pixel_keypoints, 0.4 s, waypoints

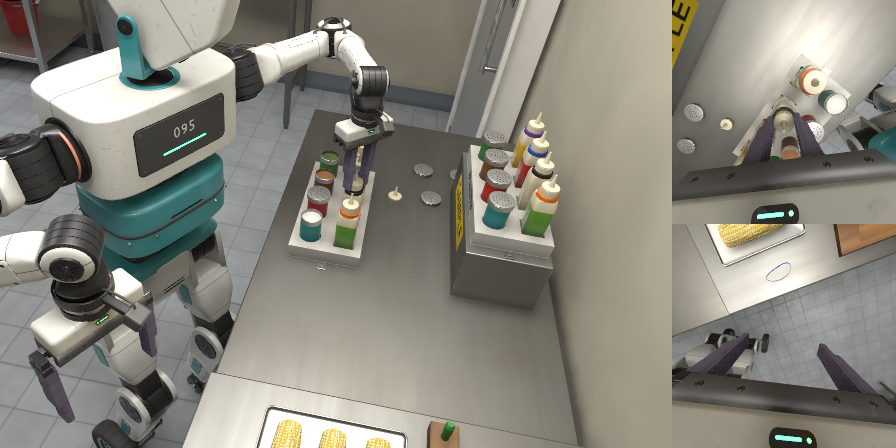R -325 220 796, -11 75 66, -59 48 -64, 128. L 46 -100 1312, -10 75 66, -81 32 -49, 36. Base. Camera 1780, 11 -75 -66

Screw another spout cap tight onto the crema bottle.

R259649500 L525371500508442497529429503 B500500500
